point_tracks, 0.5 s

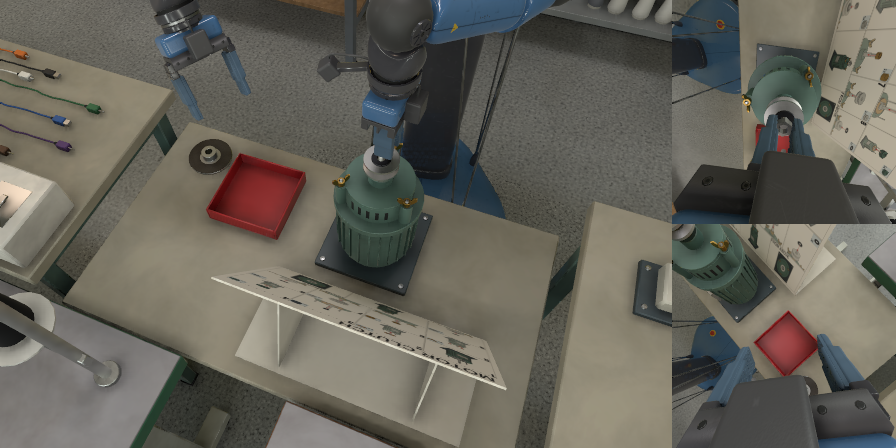R -193 -208 835, 32 78 54, -80 53 -28, 80. L 78 -122 761, 3 50 86, -43 79 -44, 18. Base. Camera 914, -3 -50 -86
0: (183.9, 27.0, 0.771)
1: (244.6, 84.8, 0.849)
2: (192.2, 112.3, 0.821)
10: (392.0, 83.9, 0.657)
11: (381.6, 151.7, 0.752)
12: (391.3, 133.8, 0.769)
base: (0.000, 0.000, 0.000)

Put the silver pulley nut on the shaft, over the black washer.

0: (184.3, 26.7, 0.770)
1: (245.0, 84.5, 0.849)
2: (192.6, 112.0, 0.821)
10: (387.8, 82.7, 0.657)
11: (380.1, 146.5, 0.756)
12: (384.5, 136.9, 0.766)
